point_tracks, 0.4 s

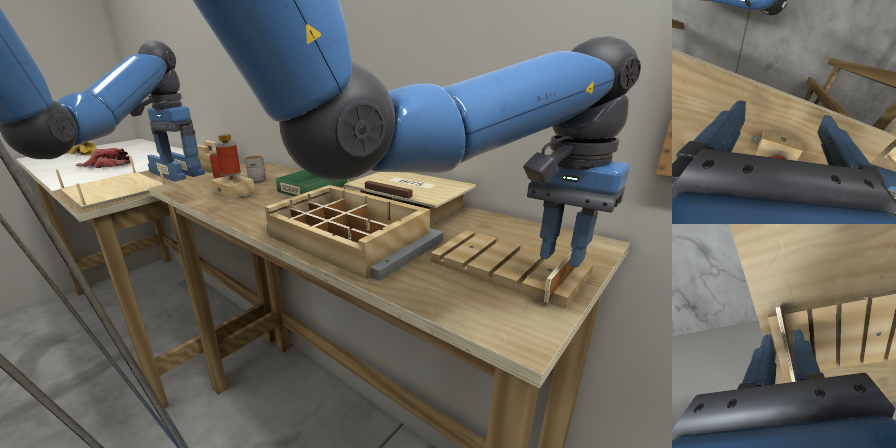R 306 36 517, 6 92 39, -70 -24 68, 25. L -377 -153 922, 6 92 38, -83 -17 54, 94. Base. Camera 1172, -6 -92 -38
0: (578.2, 162.6, 0.470)
1: (580.8, 254.8, 0.501)
2: (544.0, 245.3, 0.532)
10: (166.9, 107.6, 0.876)
11: (164.3, 157.5, 0.952)
12: (193.1, 161.4, 0.891)
base: (0.000, 0.000, 0.000)

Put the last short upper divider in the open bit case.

0: (576.3, 171.9, 0.476)
1: (579.1, 262.5, 0.507)
2: (542.7, 252.7, 0.538)
10: (166.8, 107.6, 0.875)
11: (164.3, 157.4, 0.952)
12: (193.0, 161.3, 0.891)
